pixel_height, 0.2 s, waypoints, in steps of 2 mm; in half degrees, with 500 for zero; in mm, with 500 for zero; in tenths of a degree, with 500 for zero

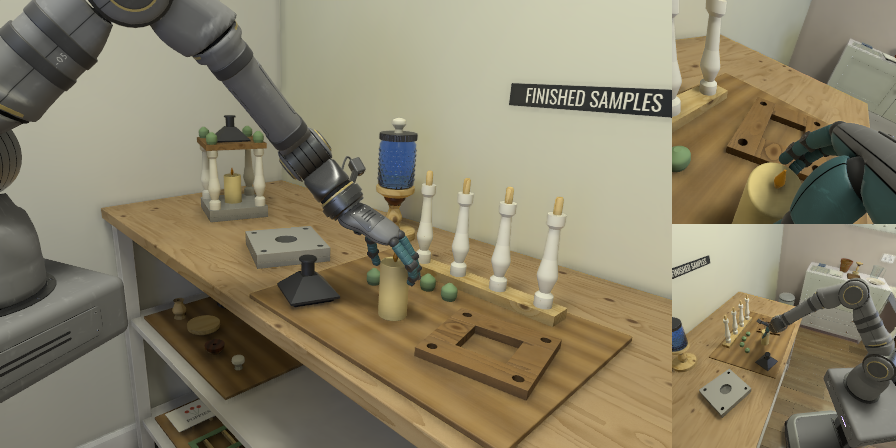R 95 289 702, 32 91 27, 65 0 -76, 66, tips 13 0 105, 18 78 105, 4 78 105. Base. Camera 1199, 1 30 95, 100 -2 0

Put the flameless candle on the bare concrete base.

R394267455500500500501t500500500i500500500m500500500
